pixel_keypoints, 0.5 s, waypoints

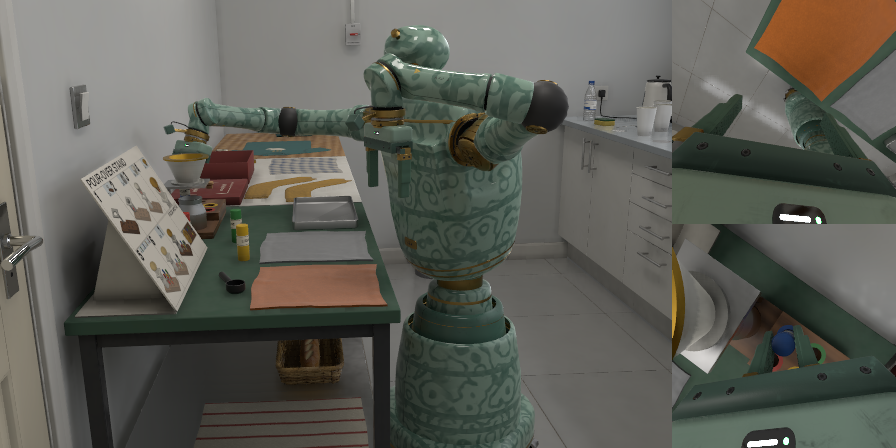R -428 -111 1932, -26 96 -9, -76 -15 63, 27. L 103 -75 1367, 2 97 26, -43 -22 87, 110. Base. Camera 492, -2 -97 -25

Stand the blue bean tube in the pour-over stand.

R359385501351446503343444499 L550351500 B500500500
